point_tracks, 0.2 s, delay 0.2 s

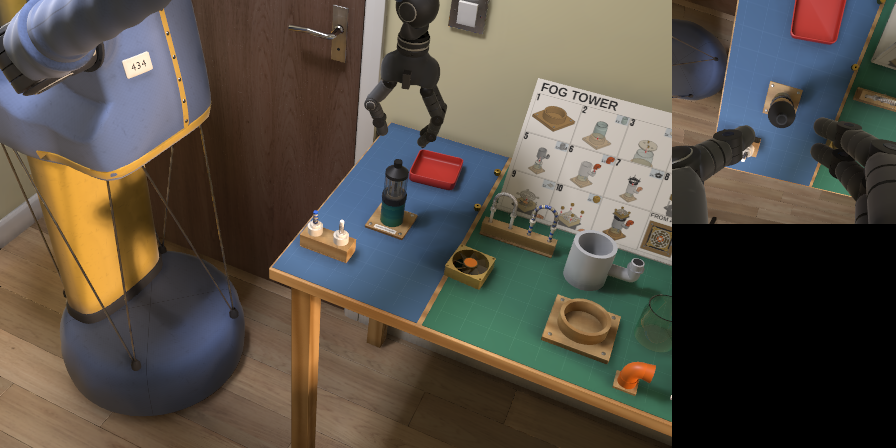R 136 -188 1478, -3 75 66, 97 19 -17, 62, tips 0 -43 177, 15 41 178, -15 41 178. Base. Camera 1059, 4 -76 -65
0: (408.6, 76.1, 1.400)
1: (382.7, 125.8, 1.485)
2: (422.9, 132.5, 1.472)
3: (0.000, -0.043, 0.177)
4: (0.015, 0.041, 0.178)
5: (-0.015, 0.041, 0.178)
base: (0.000, 0.000, 0.000)

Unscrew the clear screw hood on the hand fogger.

0: (407.2, 83.8, 1.410)
1: (382.9, 132.5, 1.496)
2: (420.1, 139.6, 1.482)
3: (0.000, -0.037, 0.176)
4: (0.015, 0.037, 0.178)
5: (-0.015, 0.037, 0.178)
